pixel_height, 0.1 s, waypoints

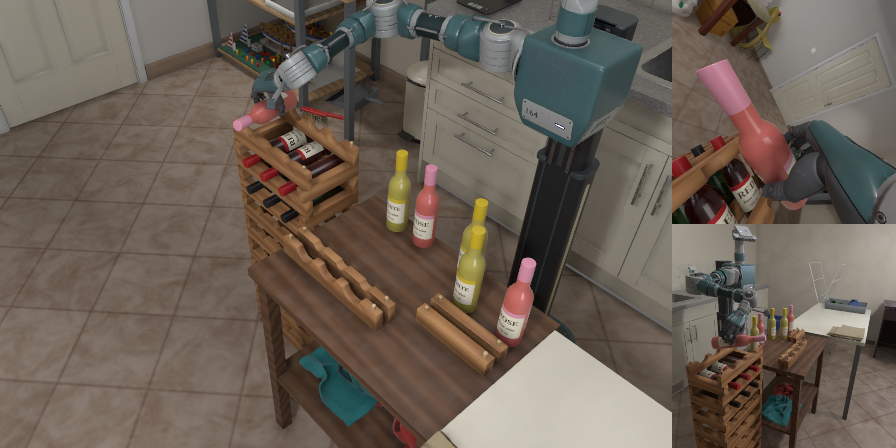R -186 897 1492, 5 91 40, -86 -16 49, 52, tips 20 11 127, 27 78 126, 4 78 126, -17 69 120, -30 90 109. Base. Camera 1146, -1 67 74, 100 1 0

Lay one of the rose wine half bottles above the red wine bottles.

R274099249506509497486t498539493i498486498m500489497r502488496l502502498 B499500500
